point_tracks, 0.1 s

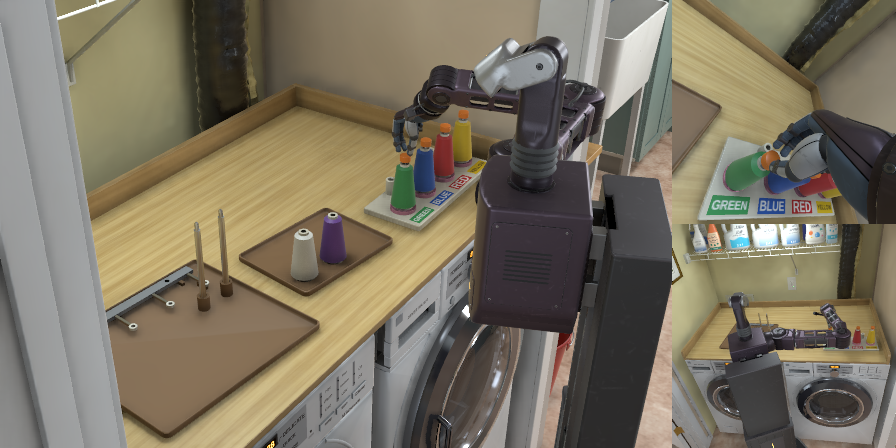R 149 -162 1975, 0 85 52, -54 -44 72, 14, tips 12 27 105, 21 54 107, 6 52 107, -8 34 55, -18 32 50. Base. Camera 1054, 0 -85 -52
0: (407.3, 95.3, 1.913)
1: (409.7, 150.3, 1.963)
2: (400.3, 144.3, 1.987)
3: (0.012, 0.027, 0.105)
4: (0.021, 0.054, 0.107)
5: (0.006, 0.052, 0.107)
6: (-0.008, 0.034, 0.055)
7: (-0.018, 0.032, 0.050)
base: (0.000, 0.000, 0.000)

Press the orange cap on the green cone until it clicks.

0: (407.5, 94.7, 1.910)
1: (408.8, 149.0, 1.964)
2: (401.6, 144.5, 1.982)
3: (0.013, 0.031, 0.104)
4: (0.020, 0.048, 0.106)
5: (0.006, 0.049, 0.106)
7: (-0.018, 0.032, 0.049)
